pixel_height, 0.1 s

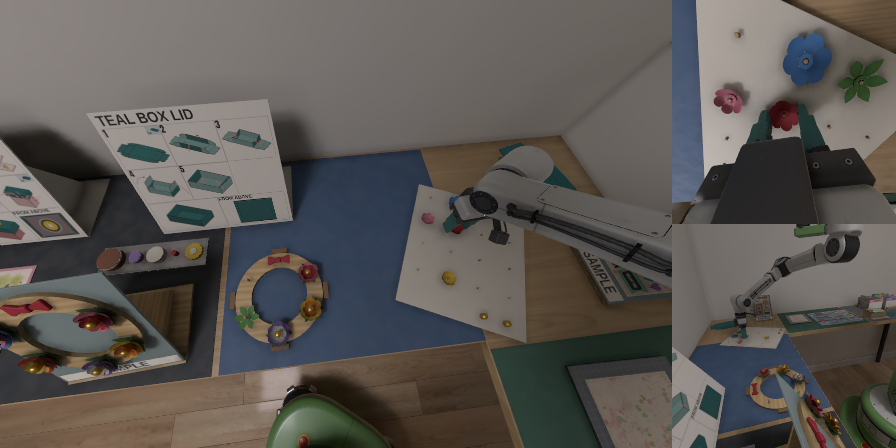R 324 551 245, 0 100 0, 98 0 20, 38. Base. Head 29 66. Camera 574, 0 91 41, 100 0 0

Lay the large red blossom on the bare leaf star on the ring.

R456223027500500500497 B500500500
